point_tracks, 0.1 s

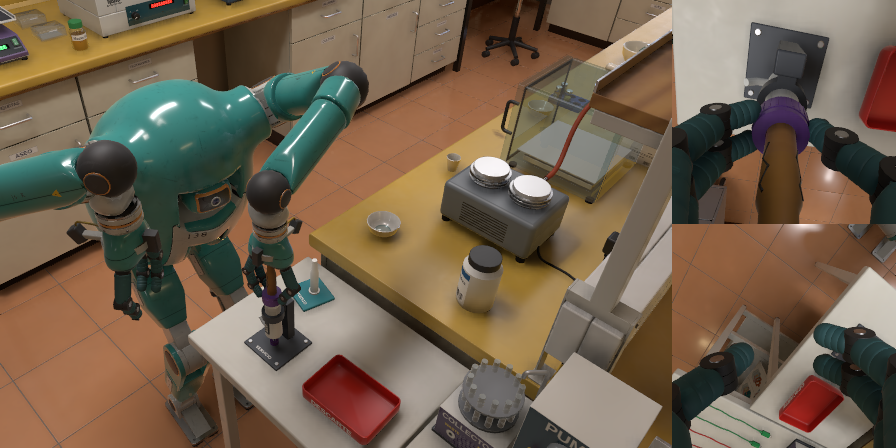R -294 110 895, -2 77 64, 10 -64 77, 39, tips 0 -29 145, 12 27 147, -12 27 147. L -118 129 1109, -4 77 63, 80 40 -44, 29, tips 0 23 145, 12 -23 146, -12 -24 147. Base. Camera 968, 3 -77 -64
0: (124.9, 236.0, 0.818)
1: (134.0, 310.3, 0.872)
2: (147.6, 281.8, 0.918)
3: (0.000, -0.029, 0.145)
4: (0.012, 0.027, 0.147)
5: (-0.012, 0.027, 0.147)
10: (269.9, 243.9, 1.033)
11: (281.9, 297.7, 1.098)
12: (262.3, 286.0, 1.120)
13: (0.000, 0.023, 0.145)
14: (0.012, -0.023, 0.146)
15: (-0.012, -0.024, 0.147)
base: (0.000, 0.000, 0.000)

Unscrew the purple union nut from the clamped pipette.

0: (124.7, 236.2, 0.818)
1: (133.8, 310.6, 0.872)
2: (147.6, 281.8, 0.918)
3: (0.000, -0.029, 0.146)
4: (0.012, 0.028, 0.147)
5: (-0.012, 0.028, 0.147)
10: (269.7, 243.5, 1.032)
11: (280.9, 292.6, 1.107)
12: (263.1, 290.3, 1.110)
13: (0.000, 0.003, 0.137)
14: (0.012, -0.008, 0.141)
15: (-0.012, -0.006, 0.141)
